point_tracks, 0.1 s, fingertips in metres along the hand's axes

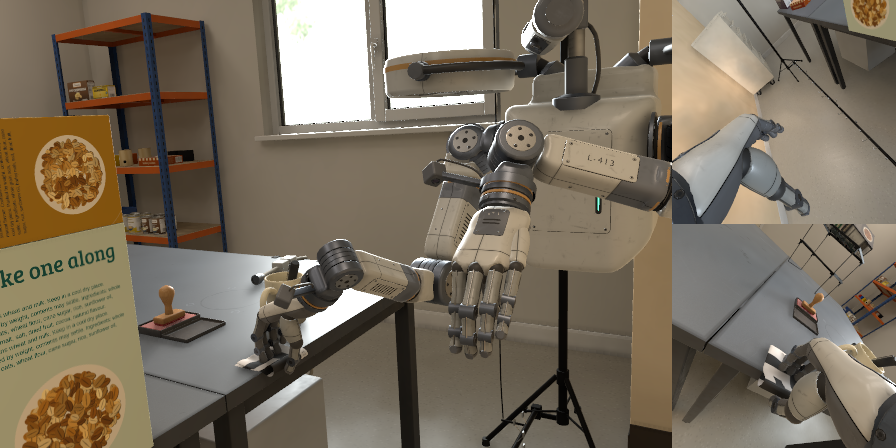R -97 228 966, -6 96 28, -79 -22 58, 40, tips 15 21 124, 21 75 125, 4 77 125, -13 73 122, -28 75 109. L 167 119 673, 7 98 17, 53 -18 82, 96, tips 15 12 123, 21 -106 124, 4 -106 125, -13 -107 122, -28 -104 102. Camera 1136, -7 -98 -17
0: (279.2, 293.0, 0.933)
1: (290.1, 365.8, 0.949)
2: (263.9, 353.1, 0.984)
3 thumb: (0.015, 0.021, 0.124)
4 index: (0.021, 0.075, 0.125)
5 middle: (0.004, 0.077, 0.125)
6 ring: (-0.013, 0.073, 0.122)
7 little: (-0.028, 0.075, 0.109)
10: (475.5, 223.6, 0.652)
11: (493.4, 309.6, 0.720)
12: (460.3, 342.5, 0.625)
13 thumb: (0.015, 0.012, 0.123)
14 index: (0.021, -0.106, 0.124)
15 middle: (0.004, -0.106, 0.125)
16 ring: (-0.013, -0.107, 0.122)
17 little: (-0.028, -0.104, 0.102)

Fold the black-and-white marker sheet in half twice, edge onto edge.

0: (279.1, 293.3, 0.934)
1: (294.1, 367.4, 0.944)
2: (263.4, 353.9, 0.985)
3 thumb: (0.015, 0.012, 0.124)
4 index: (0.021, 0.081, 0.125)
5 middle: (0.004, 0.081, 0.125)
6 ring: (-0.012, 0.081, 0.122)
7 little: (-0.027, 0.082, 0.109)
10: (475.3, 223.8, 0.652)
11: (493.2, 309.8, 0.720)
12: (460.1, 342.7, 0.625)
